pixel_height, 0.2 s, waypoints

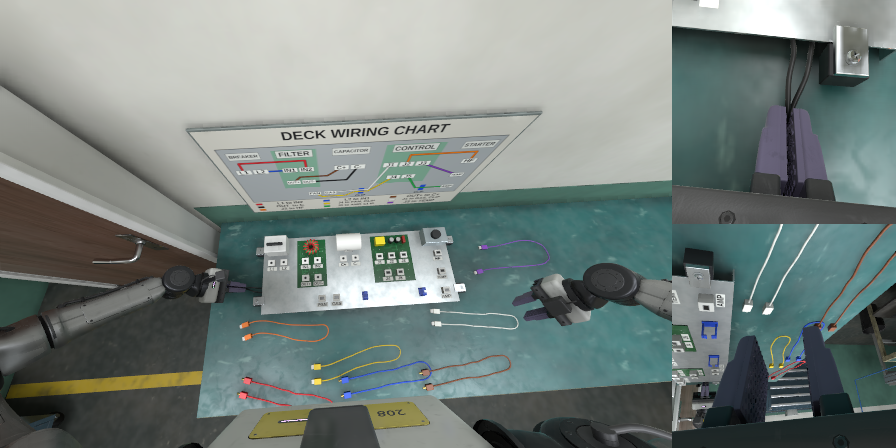R 480 610 8, -44 87 -24, 48 0 -88, 28. L -307 742 69, 71 70 -2, -3 0 -100, 3. Base. Head -4 69. Camera 766, 0 93 36, 100 0 0

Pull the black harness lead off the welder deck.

R525307156 L240287023500500499497 B500500500
